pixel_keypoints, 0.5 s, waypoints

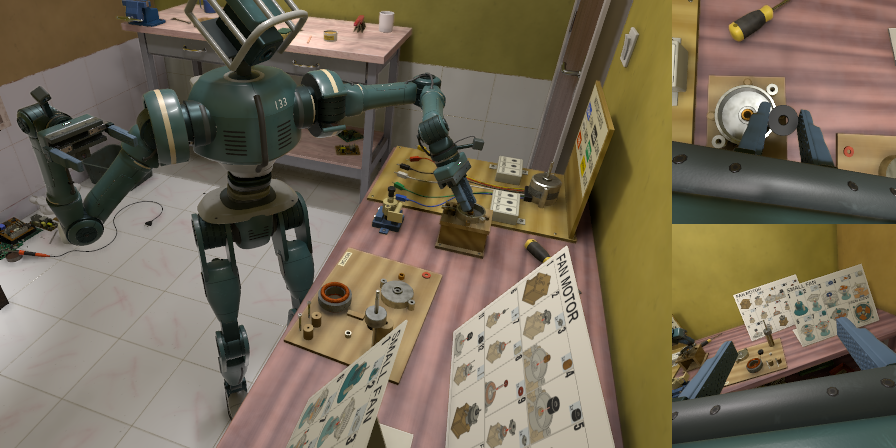R -438 -136 914, 84 38 -38, -53 49 -69, 110. L 340 -54 1234, 47 86 21, -53 46 -71, 31. Base. Camera 804, 3 -82 -57

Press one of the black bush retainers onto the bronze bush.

R231363500 L616406530633470534637459529
